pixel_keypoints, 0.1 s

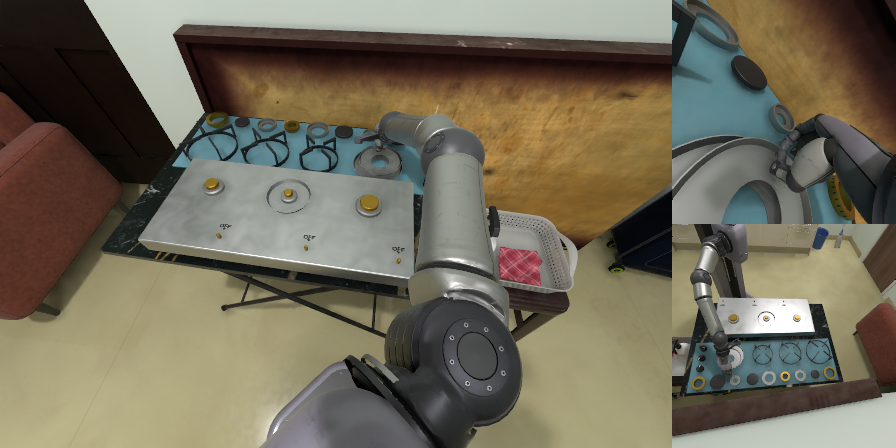R 135 -250 864, 0 46 89, 4 -89 46, 0, tips 14 33 89, 16 45 91, 5 36 62, -8 34 55. Base. Head -40 55. Camera 1294, 0 -57 -82

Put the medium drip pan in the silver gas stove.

R546340501540388501540381501t503518488i504482486m500500498r500500499 B500500500 E501500
